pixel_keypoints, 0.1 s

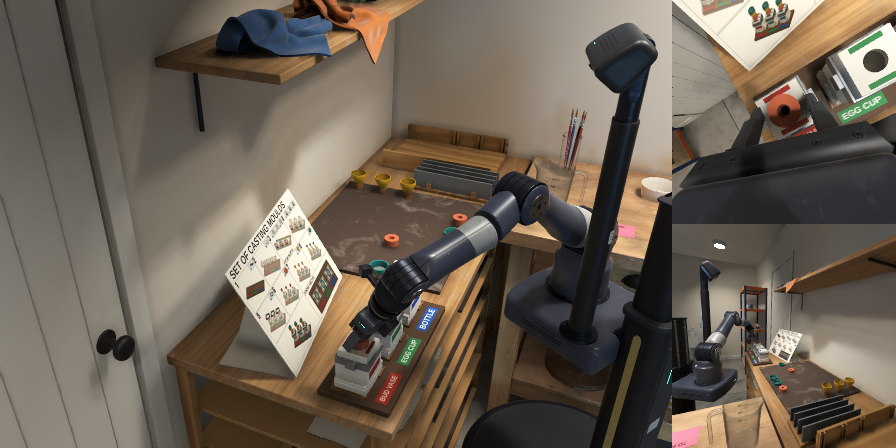R 50 244 1406, -36 61 71, 64 -39 66, 62. Base. Camera 1050, -1 -87 -50

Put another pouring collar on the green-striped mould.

R546605493511663494534636494
